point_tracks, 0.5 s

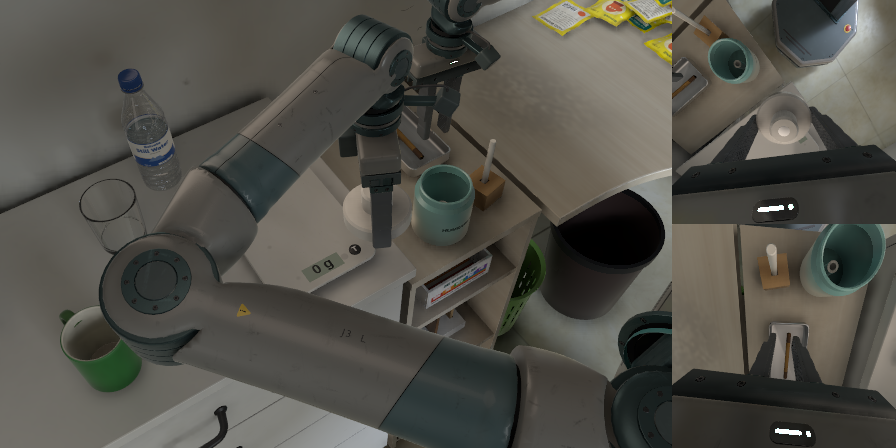R 167 -166 1168, -1 64 77, -89 34 -30, 30. L 57 -19 938, 7 63 77, 7 77 -63, 92. Base. Camera 1661, -2 -61 -79
0: (441.8, 68.8, 1.076)
1: (444.9, 121.6, 1.175)
2: (420.2, 130.3, 1.160)
10: (374.6, 146.2, 0.845)
11: (381.3, 241.2, 0.902)
12: (372.1, 179.0, 0.974)
base: (0.000, 0.000, 0.000)

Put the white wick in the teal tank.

0: (456.0, 43.8, 1.102)
1: (477.2, 116.2, 1.135)
2: (445.0, 120.6, 1.124)
10: (374.9, 145.5, 0.846)
11: (381.1, 237.6, 0.906)
12: (372.8, 181.0, 0.971)
